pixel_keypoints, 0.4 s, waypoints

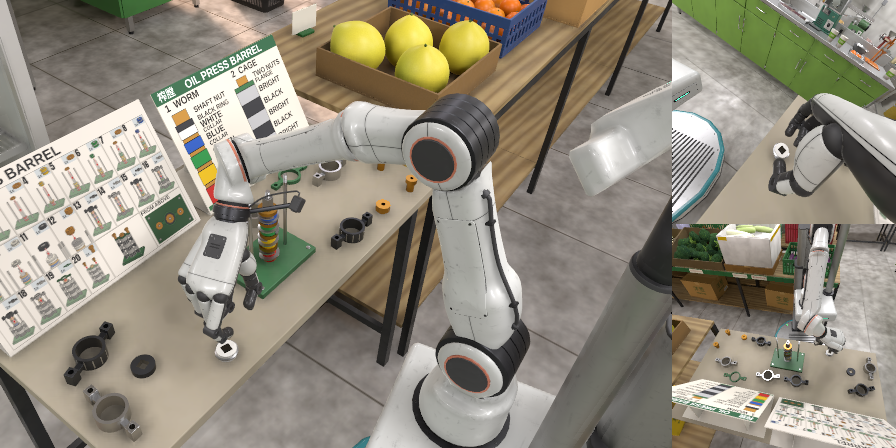R -176 177 1106, 10 77 62, -42 60 -68, 30, tips 23 30 157, 23 102 159, 9 62 106, -14 57 93, -31 56 84. Base. Camera 959, 6 -74 -67

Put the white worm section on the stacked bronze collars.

R377609521396659523384693518t500499501i500500499m500500500r500501500l500500500 B500500500
